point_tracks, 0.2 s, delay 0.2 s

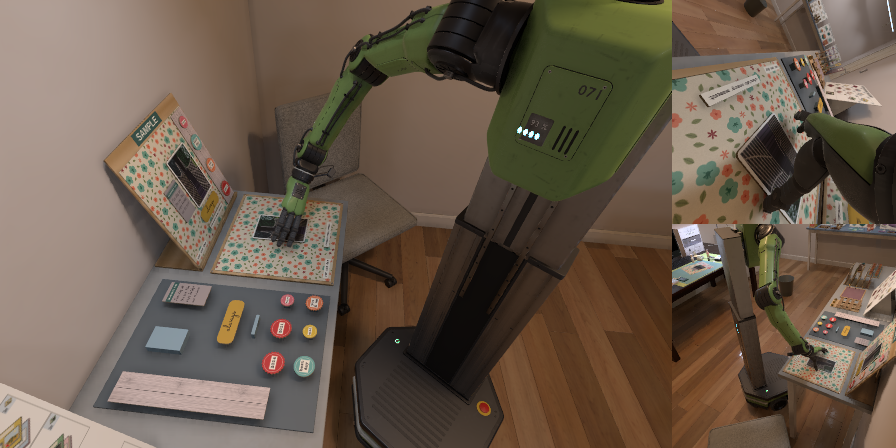R -149 -3 1067, -49 60 63, 0 72 -69, 96, tips 15 1 124, 27 143 97, 4 136 116, -15 134 108. Base. Camera 761, 4 -72 -69
0: (302.2, 195.3, 0.992)
1: (286.3, 208.2, 1.108)
2: (282.4, 236.6, 1.027)
3: (0.015, 0.001, 0.124)
4: (0.027, 0.143, 0.097)
5: (0.004, 0.136, 0.116)
6: (-0.015, 0.134, 0.108)
base: (0.000, 0.000, 0.000)

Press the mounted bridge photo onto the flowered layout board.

0: (300.4, 191.6, 0.976)
1: (285.2, 207.1, 1.091)
2: (282.8, 235.3, 1.008)
3: (0.016, 0.001, 0.124)
4: (0.027, 0.144, 0.096)
